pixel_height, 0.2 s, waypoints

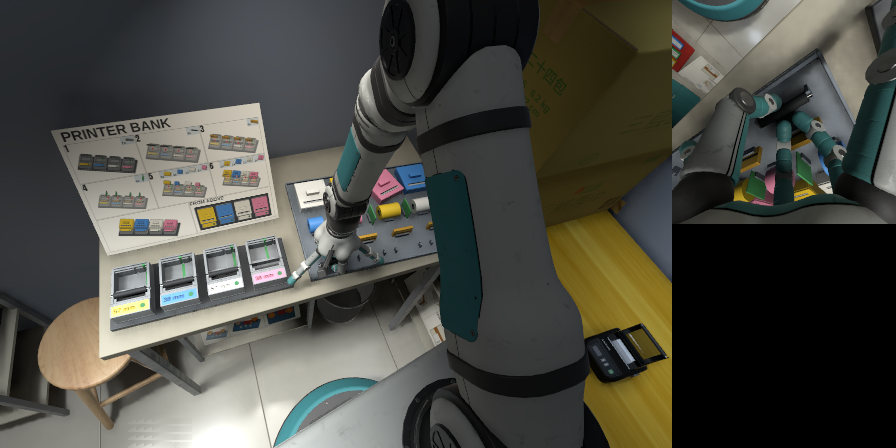R 71 785 411, 0 100 1, -29 -1 96, 20, tips 0 -18 147, 113 -36 129, 11 14 147, -11 14 146, -111 -36 131. Base. Camera 815, 8 83 55, 100 -10 0

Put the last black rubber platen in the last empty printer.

R332260025499501500493t500505500i500500500m497496500r503497500l499500498 B500500500
